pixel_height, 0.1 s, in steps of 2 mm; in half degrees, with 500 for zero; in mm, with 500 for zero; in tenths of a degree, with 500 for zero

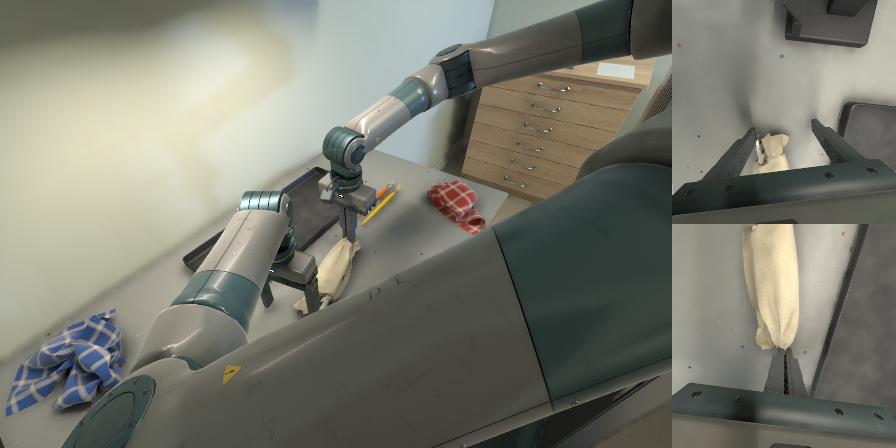R 6 583 591, 2 100 4, -81 -1 59, 3. L -122 574 375, 1 100 0, -91 1 40, 100. Base. Camera 1378, -3 67 74, 100 5 0

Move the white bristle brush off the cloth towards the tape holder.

R348235397500500500497 L290308401500500501499 B500500500
